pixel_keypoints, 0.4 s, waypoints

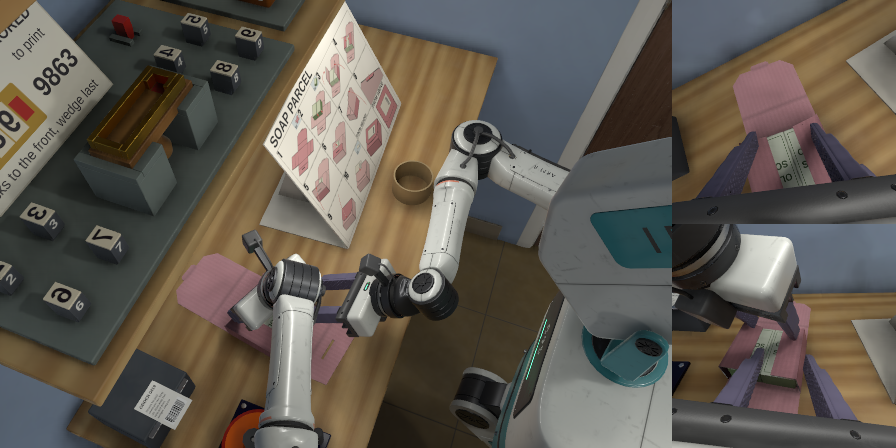R -59 132 1003, -79 10 60, 39 -67 63, 57. L -149 134 1018, -36 20 91, 68 -61 40, 75. Base. Camera 980, -1 -55 -84

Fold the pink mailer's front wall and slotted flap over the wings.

R532592508471644495478587494 L434603507438586508397642505 B500500500
